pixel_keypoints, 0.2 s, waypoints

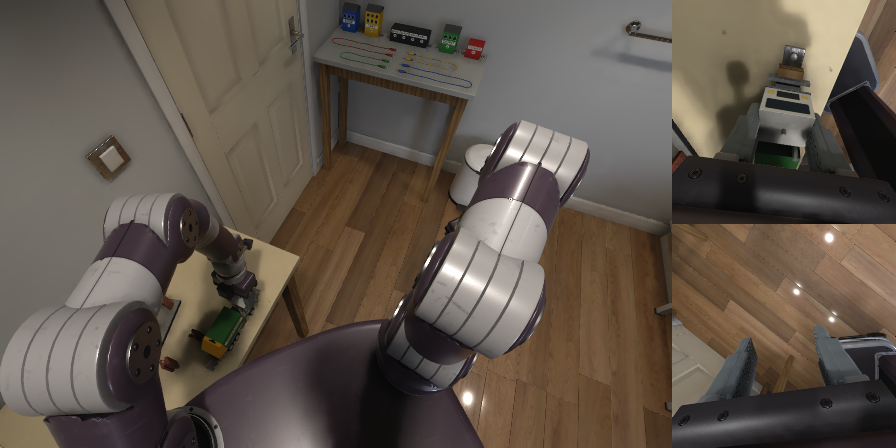R 315 65 825, 15 32 93, 39 85 -36, 64. L -253 199 843, -7 67 74, 91 34 -22, 49. Base. Camera 883, 0 -55 -84

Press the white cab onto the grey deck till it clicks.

R630516500 L398575506415618507396605504 B500500500
